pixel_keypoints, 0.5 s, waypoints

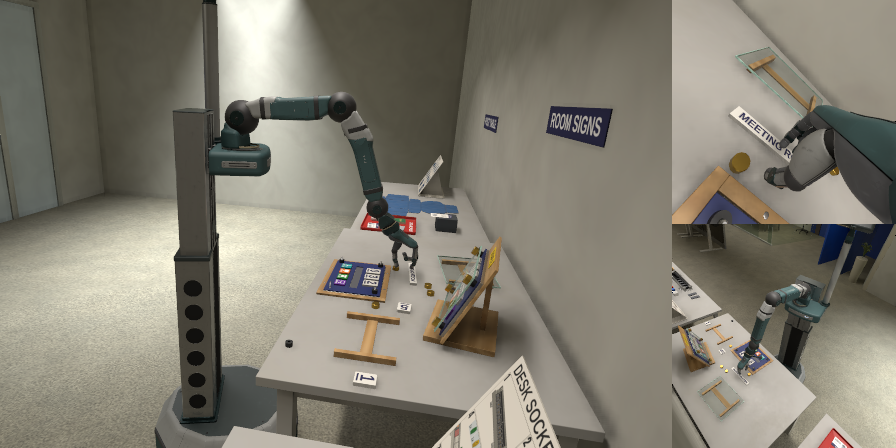R 246 147 1582, -6 96 29, 99 10 -12, 22, tips 15 21 124, 15 73 125, 6 43 74. Base. Camera 606, 5 -96 -28

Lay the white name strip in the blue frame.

R578513501569559500581561500t500500500i500500499m500500500
